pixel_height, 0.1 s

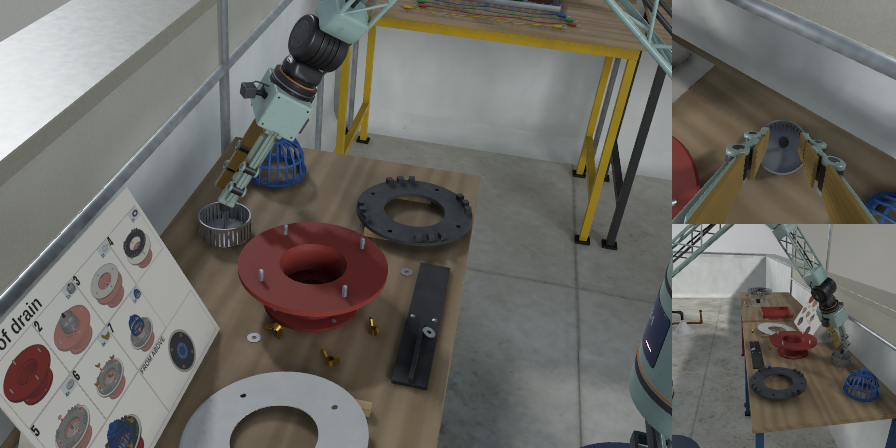R -168 818 1352, -49 87 -10, -20 0 98, 50. Base. Camera 931, 3 55 83, 100 -5 0

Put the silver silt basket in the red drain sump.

R226196089500500500500 B500500500
